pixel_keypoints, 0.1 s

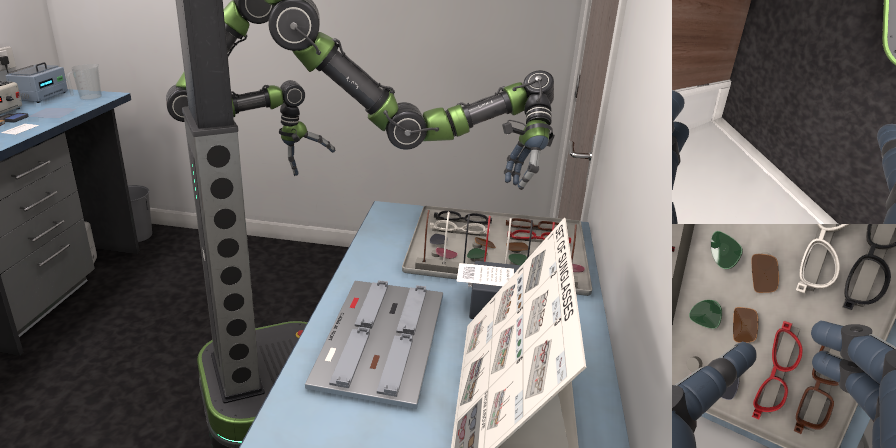R 453 -109 1545, -30 92 24, -14 -29 95, 38, tips 0 -28 145, 12 27 147, -12 27 147. L -77 -217 2095, 55 74 38, -83 53 17, 126, tips 0 75 145, 12 -74 147, -12 -74 147. Base. Camera 1652, -2 -90 -44

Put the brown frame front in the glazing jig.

R704389517694460530691450528t500500500i500500500m500500500 L456360500459420500494385500 B500500500
